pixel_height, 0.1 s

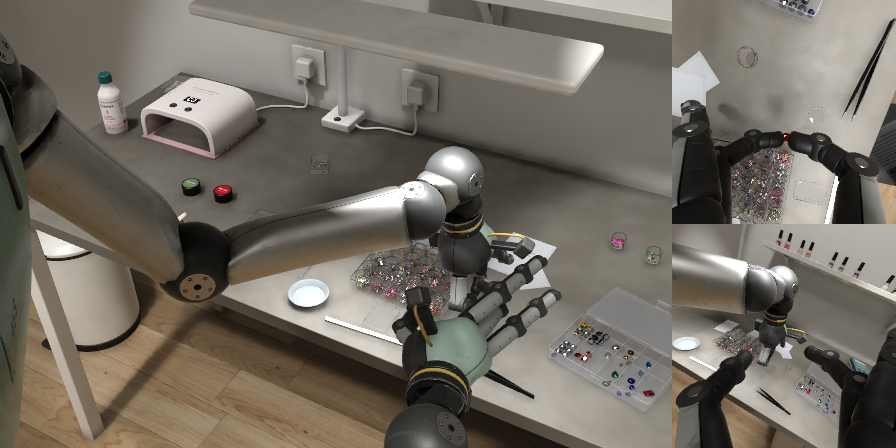R 114 616 668, 24 10 96, 89 -43 -18, 57, tips 0 -44 145, 23 103 129, 0 30 146, -23 103 129. L 173 803 867, 19 98 6, -46 14 -88, 3, tips 0 13 128, 23 -89 140, 0 -7 130, -23 -89 140. Camera 860, -3 60 80, 100 4 0

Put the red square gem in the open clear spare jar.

R452300226529527517490t500509500i500499500m500498500r500499500 L507294051501500494497t500498499i500496497m500503498r500500500
